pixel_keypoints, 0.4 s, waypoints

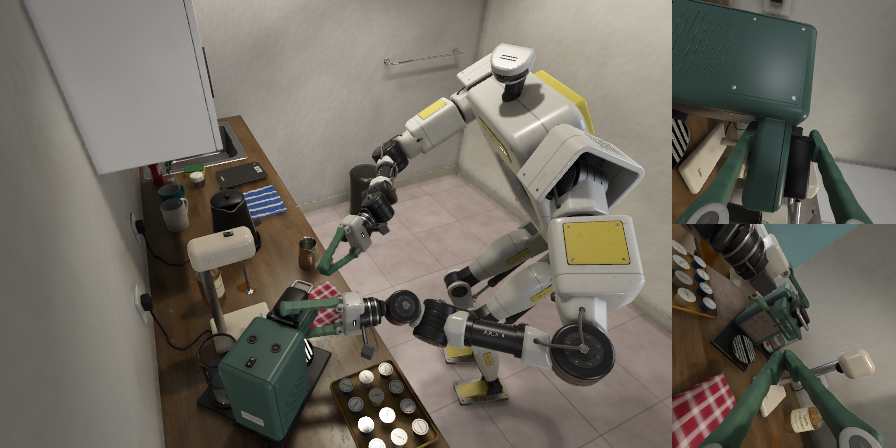R -28 114 1042, -59 63 -51, -40 -77 -50, 0. L -101 212 892, -99 10 -9, -2 -79 -62, 74. Camera 916, -2 -79 -61

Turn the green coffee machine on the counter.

R516518500491570502487558498 L517618523463609527467647519
